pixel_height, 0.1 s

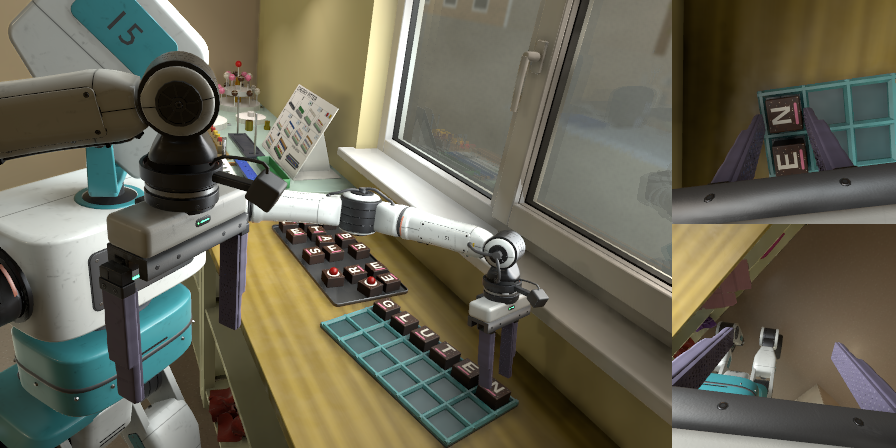R -118 356 435, 0 100 0, -49 0 -87, 128. L 382 663 804, 12 98 -16, -81 0 -59, 51. Base. Camera 726, 4 42 91, 99 -10 0

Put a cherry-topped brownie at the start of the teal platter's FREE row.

R184347369 L487361080501492501505 B500500500
